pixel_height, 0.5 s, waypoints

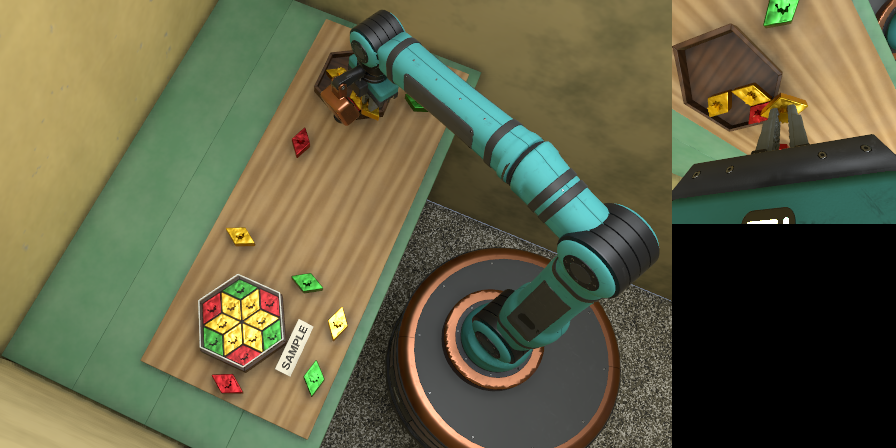R 95 1293 746, 0 100 -1, 57 0 -82, 13. Camera 1403, 2 94 34, 100 -2 0

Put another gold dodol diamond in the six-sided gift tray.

R357058103501544500497
